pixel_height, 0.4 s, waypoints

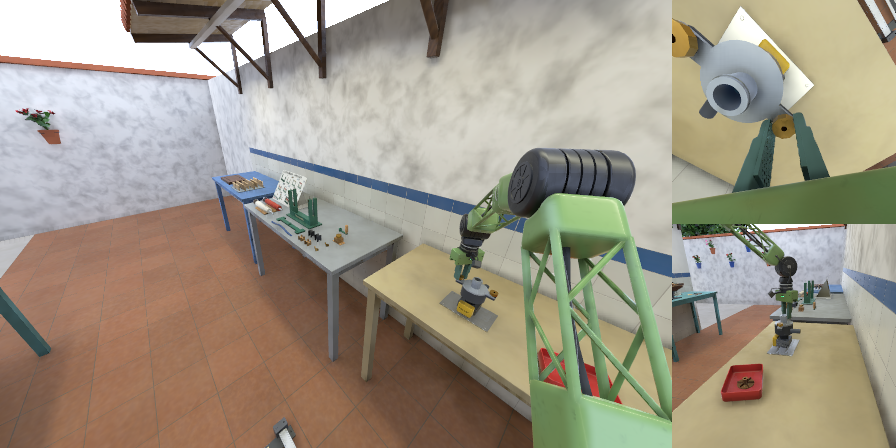R 518 612 745, 0 100 0, -99 0 -14, 25. Base. Camera 740, 0 43 90, 100 0 0

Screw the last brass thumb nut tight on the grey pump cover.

R459277129500576500491 B500500500
